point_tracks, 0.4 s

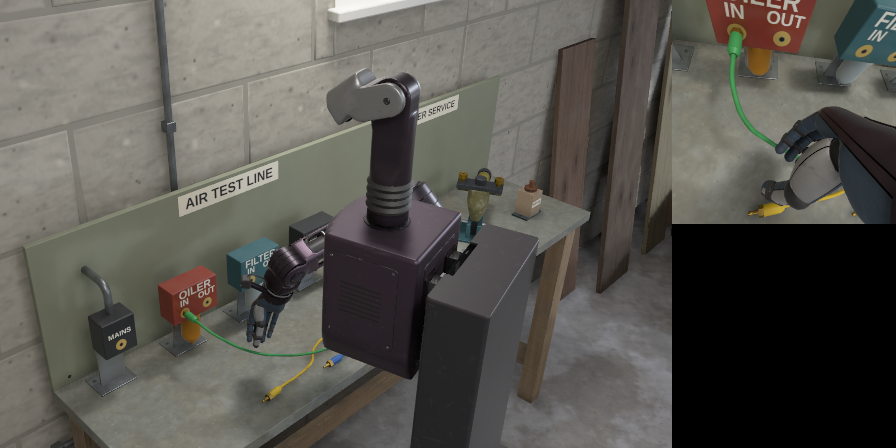R -174 246 1555, -21 98 2, -30 -8 95, 30, tips 12 18 104, 18 60 105, 3 61 105, -11 61 102, -23 63 92. Base. Camera 1096, 3 -87 -48
0: (265.0, 283.6, 1.553)
1: (255.6, 341.5, 1.531)
2: (251.0, 336.0, 1.578)
3: (0.012, 0.018, 0.104)
4: (0.018, 0.060, 0.105)
5: (0.003, 0.061, 0.105)
6: (-0.011, 0.061, 0.102)
7: (-0.023, 0.063, 0.092)
base: (0.000, 0.000, 0.000)

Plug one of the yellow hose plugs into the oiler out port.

0: (277.4, 296.9, 1.531)
1: (279.5, 354.2, 1.542)
2: (265.8, 345.3, 1.578)
3: (0.013, 0.018, 0.104)
4: (0.018, 0.061, 0.105)
6: (-0.010, 0.061, 0.102)
